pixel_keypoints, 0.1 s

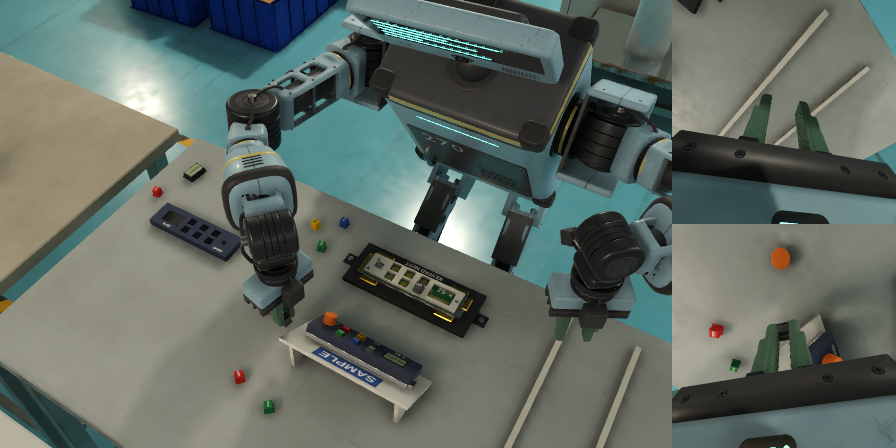R -89 154 1169, 3 66 75, 70 -54 46, 13. L 368 167 1060, 3 66 75, 100 2 -6, 30. Base. Camera 1042, -3 -66 -75

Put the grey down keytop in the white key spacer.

R445537468444612473457599469 L754591500
